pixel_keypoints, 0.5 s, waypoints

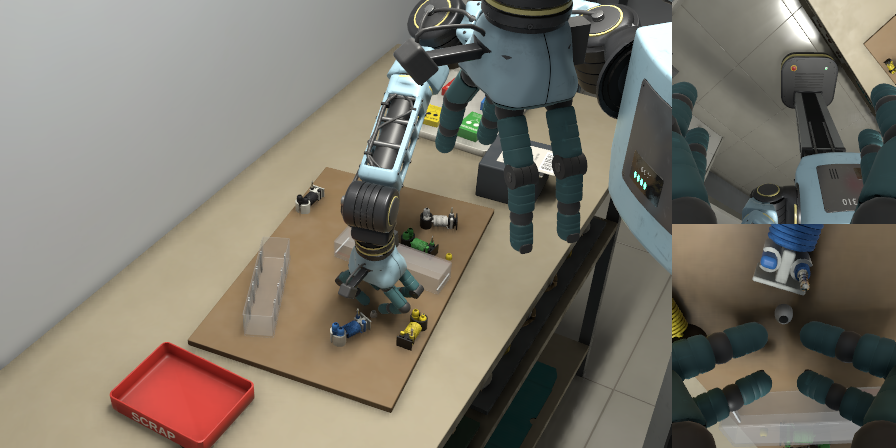R 72 127 1494, 10 69 72, -82 -35 45, 17, tips 18 -17 109, 19 17 109, -19 16 109, -19 -16 109. L 127 -35 706, 0 79 61, -32 -58 75, 112, tips 19 66 131, 19 -66 131, -19 -66 131, -19 66 131. Base. Camera 1040, 0 -79 -61

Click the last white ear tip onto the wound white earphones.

R539554507555635506533620507t500500500i500500500m500500500r500500499 L684214500 B500500500
